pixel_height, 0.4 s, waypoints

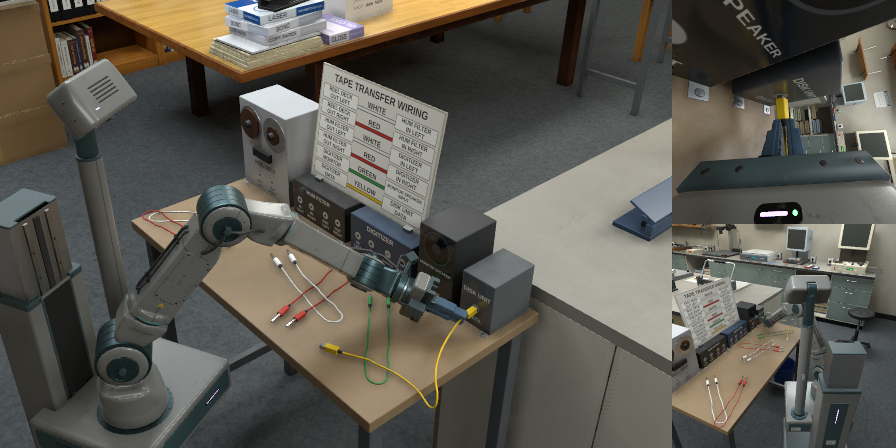R 258 1034 1289, 90 34 -26, 26 -92 -30, 8. Base. Camera 1086, 0 53 85, 100 1 0

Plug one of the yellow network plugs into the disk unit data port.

R461313052501498499501 B500500500
